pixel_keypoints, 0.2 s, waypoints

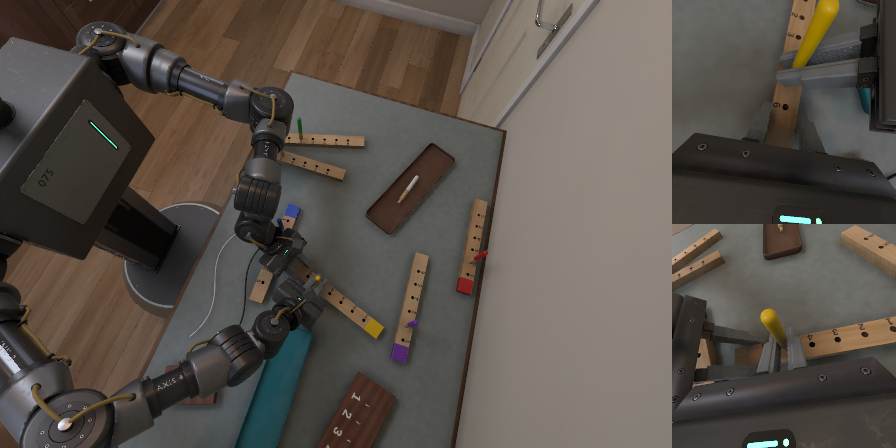R -41 144 824, 46 -37 81, 79 58 -18, 11. L -83 129 858, 48 64 60, -60 74 -30, 34. Base. Camera 869, 4 -35 -93

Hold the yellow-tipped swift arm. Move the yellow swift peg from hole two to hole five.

R457626513480582511487589513 L441531500465576506470568494 B500500500
